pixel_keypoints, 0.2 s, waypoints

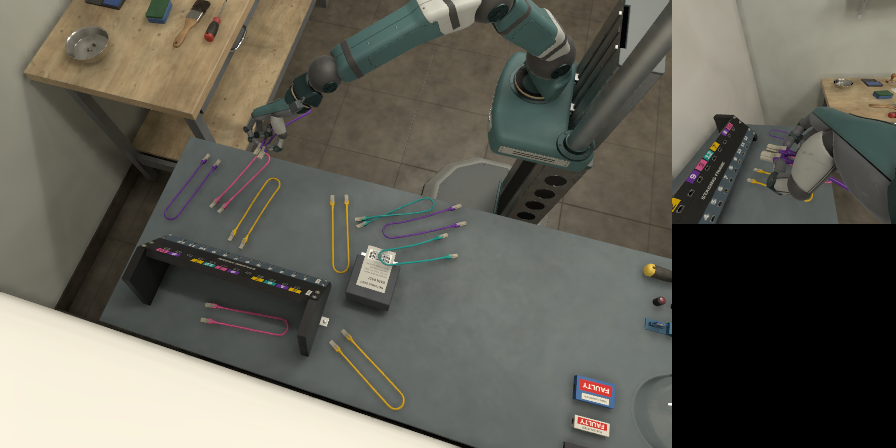R -174 -176 1095, -22 87 45, -87 -38 31, 11, tips 17 29 107, 17 65 108, 6 45 63. Base. Camera 2090, -5 -38 -93

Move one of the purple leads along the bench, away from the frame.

R438311477435389482428386479t500507497i501492497m500500500 B500500500
